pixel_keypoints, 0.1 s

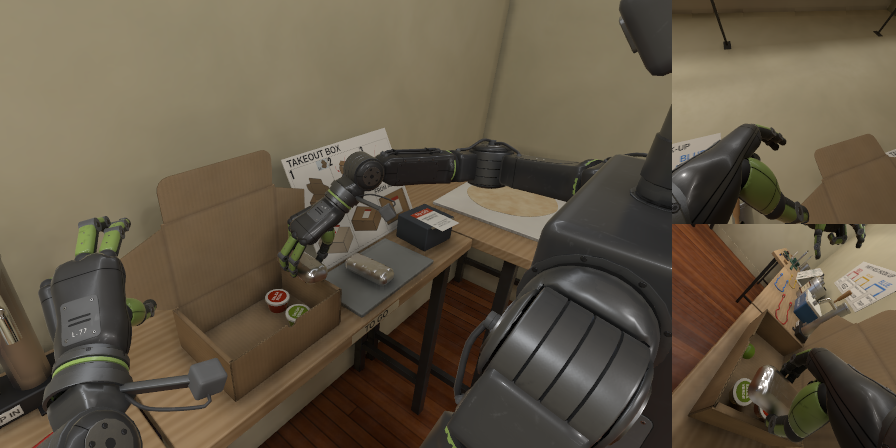R -63 82 817, -24 79 56, -76 20 -62, 50, tips 16 13 124, 24 78 126, 6 78 125, -10 42 56, -22 42 51. L -244 52 481, -18 -15 97, 28 94 20, 89, tips 15 5 124, 24 -99 125, 6 -99 125, -10 -40 66, -21 -39 60. Base. Camera 1412, 2 -87 -49

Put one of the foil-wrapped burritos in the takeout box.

R459500465458567461434577471t501511499i500495500m500494499r500500500l501499501 L255615499312622499280502501t500500500i500500500m500500500r500500500l500500500
